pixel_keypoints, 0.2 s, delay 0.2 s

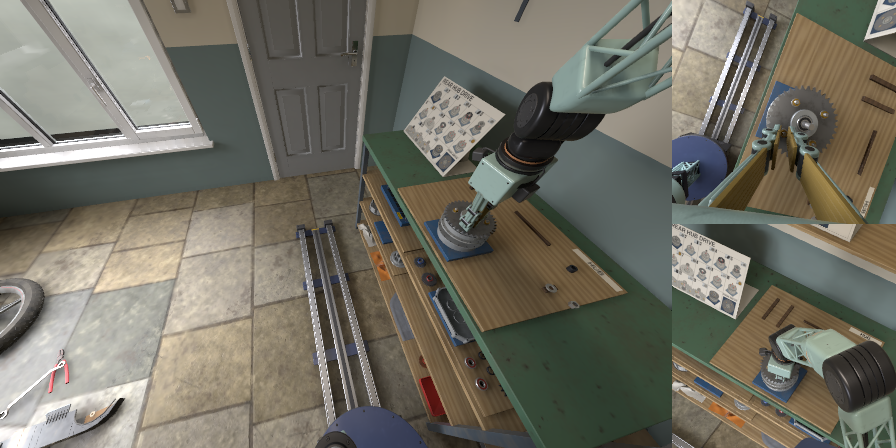R 392 -7 652, 10 52 85, 89 -43 16, 13. Camera 647, 0 -64 -77

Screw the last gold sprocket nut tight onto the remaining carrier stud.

R653457500628495508637495493
